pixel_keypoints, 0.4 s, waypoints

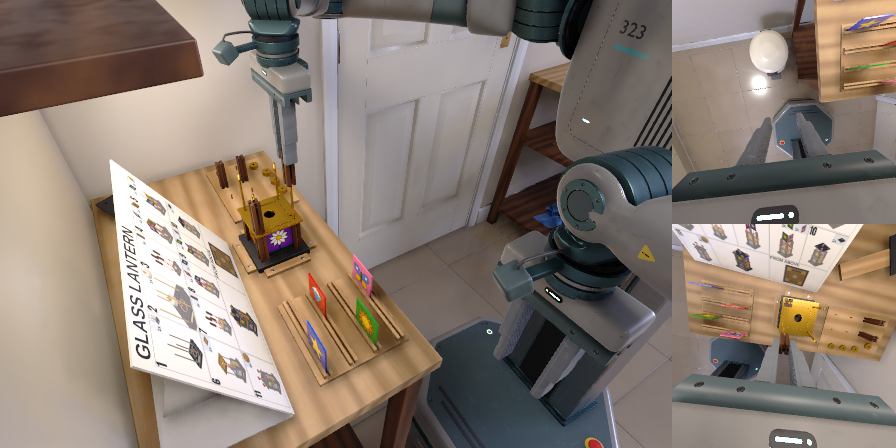R -89 -127 723, 0 75 66, -52 -57 64, 17. L 227 173 485, 1 75 66, -50 -57 65, 46. Base. Camera 630, -1 -75 -66

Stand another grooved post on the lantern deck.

R446341551457434549450423542 L720619500 B500500500
